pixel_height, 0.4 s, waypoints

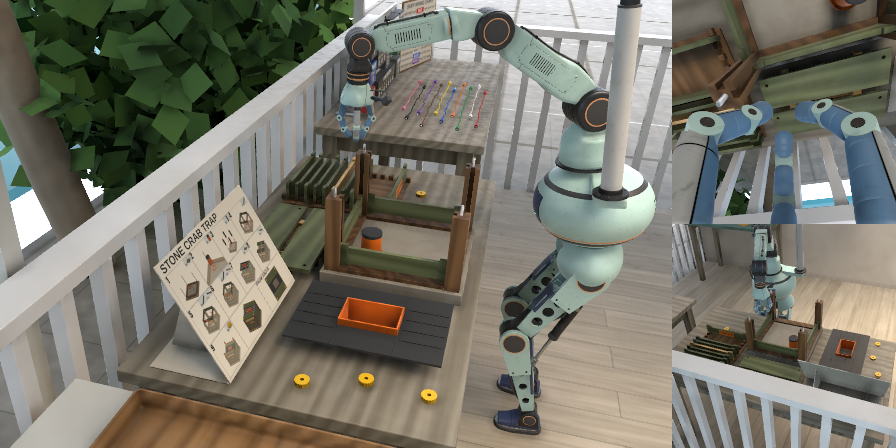R 72 619 1698, 0 100 3, -87 2 -49, 24, tips 0 -20 147, 17 10 146, -17 10 147. Base. Camera 951, 1 47 88, 100 -3 0

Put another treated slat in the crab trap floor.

R355118326499526501500i499500500m499501500 B500500500
